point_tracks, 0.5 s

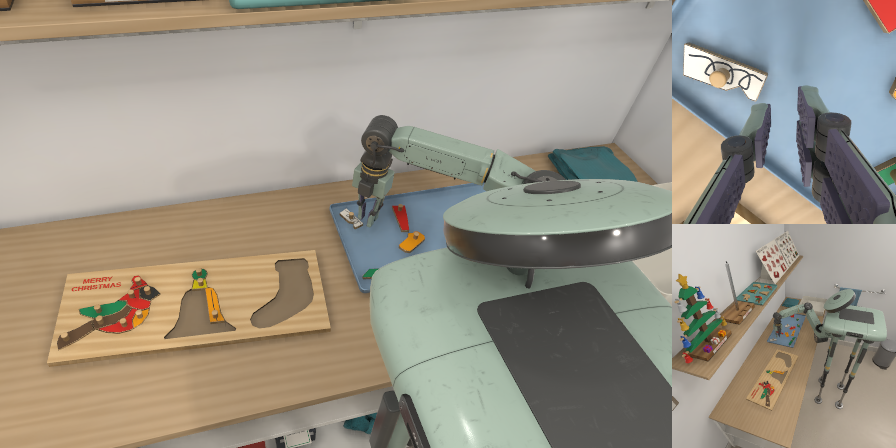R 80 -24 1297, -7 70 71, 86 40 -31, 19. Base. Camera 976, 6 -70 -72
0: (372.1, 177.9, 1.211)
1: (359.7, 210.8, 1.303)
2: (373.2, 216.8, 1.291)
base: (0.000, 0.000, 0.000)

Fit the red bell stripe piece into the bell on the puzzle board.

0: (404.6, 163.2, 1.272)
1: (393.1, 193.8, 1.370)
2: (401.5, 202.7, 1.347)
